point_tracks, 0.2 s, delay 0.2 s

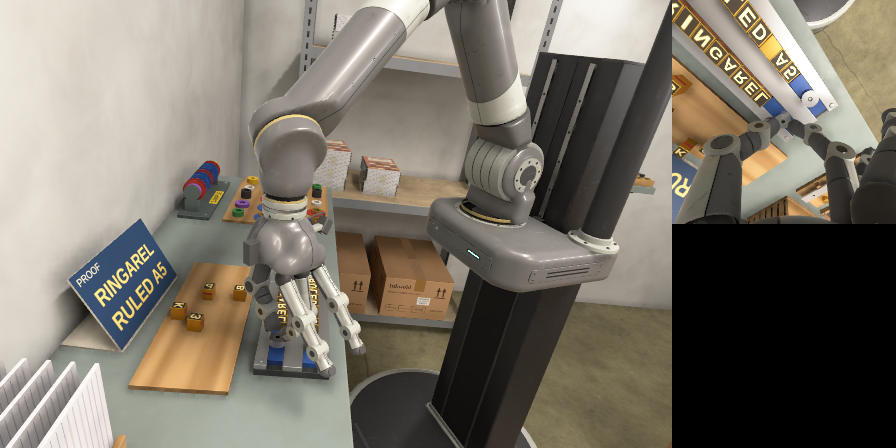R -85 150 643, -8 93 36, 76 30 -58, 10, tips 0 -18 176, 30 123 158, 0 15 177, -30 121 160. Base. Camera 463, 13 -91 -39
0: (281.8, 250.4, 0.600)
1: (272.0, 318.1, 0.652)
2: (285.5, 326.6, 0.635)
3: (0.000, -0.018, 0.176)
4: (0.030, 0.123, 0.158)
5: (0.000, 0.015, 0.177)
6: (-0.030, 0.121, 0.160)
base: (0.000, 0.000, 0.000)

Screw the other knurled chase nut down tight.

0: (278.3, 251.8, 0.595)
1: (267.5, 322.2, 0.642)
2: (289.1, 322.4, 0.644)
3: (0.000, -0.019, 0.176)
4: (0.030, 0.124, 0.157)
5: (0.000, 0.016, 0.178)
6: (-0.030, 0.124, 0.158)
